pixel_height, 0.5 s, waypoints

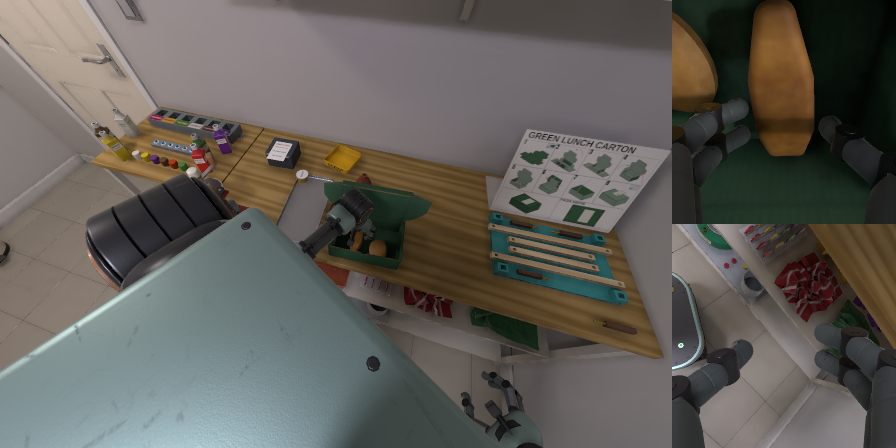R 323 657 -21, 4 80 60, 78 -40 49, 47, tips 0 -33 145, 12 31 147, -12 32 146. L 77 721 439, 10 96 26, -93 0 36, 54, tips 0 36 146, 12 -35 147, -12 -35 147. Base. Head 46 57. Camera 766, 0 84 55, 100 0 0

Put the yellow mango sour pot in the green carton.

R478389110500500500501t500500500i500500500m500500500 L348219117501497500501t500500500i500500500m500500500 B500500500
